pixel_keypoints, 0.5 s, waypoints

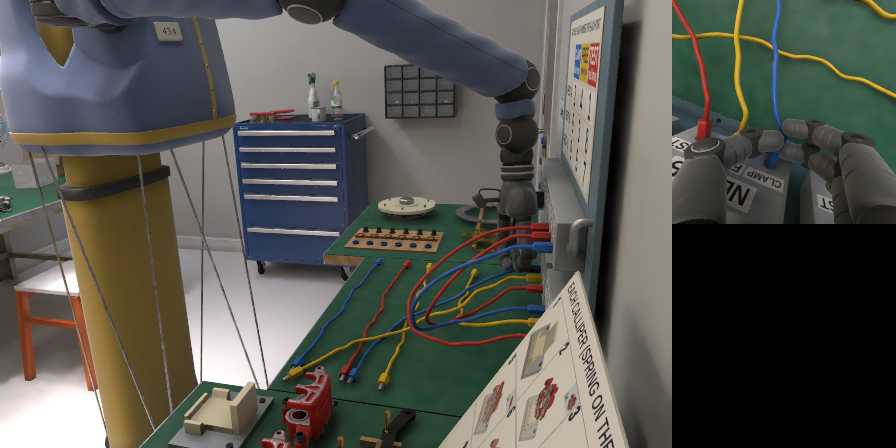R 354 91 1069, 6 99 14, 5 -15 99, 0, tips 0 -12 157, 15 7 162, -15 6 160. Base. Camera 499, -5 -96 -29

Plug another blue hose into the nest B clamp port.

R677476499680570496676565501t500502499i500494497m500494498 B500500500
